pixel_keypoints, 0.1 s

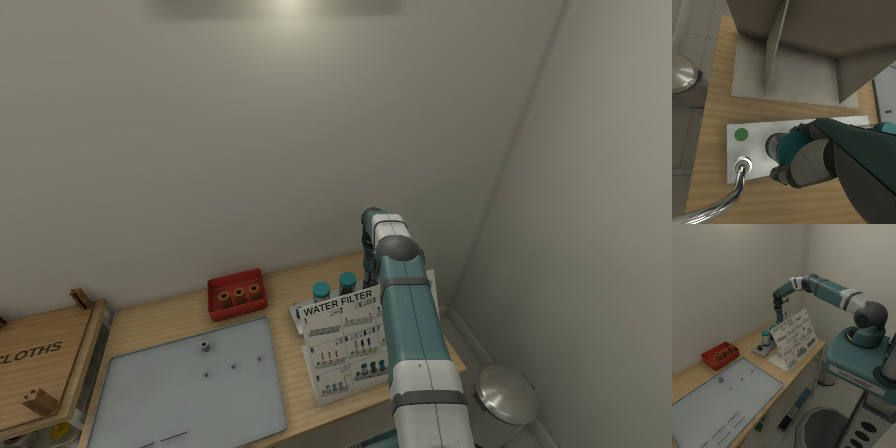R 144 151 1105, 22 28 94, -29 93 -21, 69, tips 16 43 124, 23 125 114, 4 129 120. Base. Camera 940, 0 -78 -62

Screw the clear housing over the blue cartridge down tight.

R529549508547551487536574501t501512496i499494504m500496502 B500500500
